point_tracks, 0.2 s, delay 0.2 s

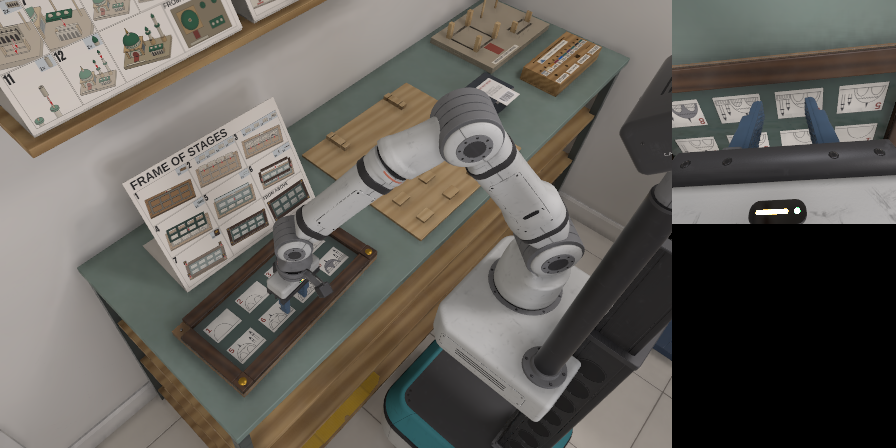R -91 164 1194, -5 61 79, -64 59 -50, 44. Base. Camera 1129, 2 -62 -78
0: (292.5, 268.1, 1.099)
1: (302.9, 288.9, 1.209)
2: (283.0, 308.2, 1.178)
base: (0.000, 0.000, 0.000)

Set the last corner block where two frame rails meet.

0: (328.6, 227.4, 1.167)
1: (335.0, 249.6, 1.279)
2: (316.7, 266.8, 1.248)
